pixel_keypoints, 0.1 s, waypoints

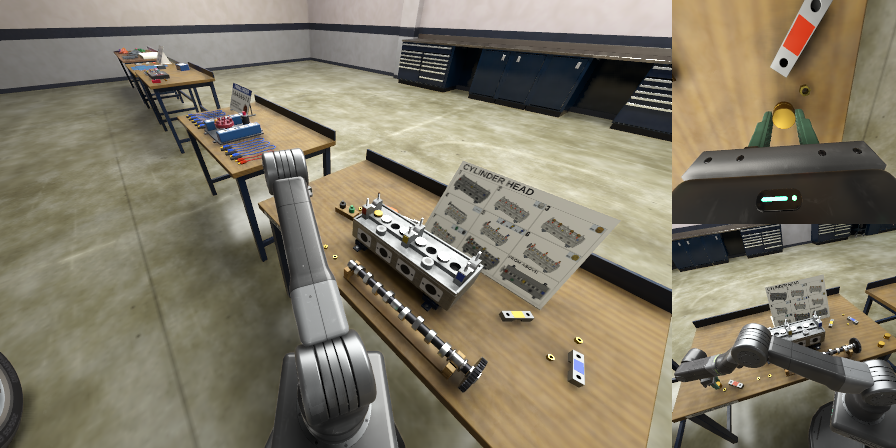R -158 -53 1079, 0 76 65, -77 41 -48, 32. Base. Camera 703, 0 -75 -66

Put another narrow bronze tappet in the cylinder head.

R464441449471474451463479456 B500500500
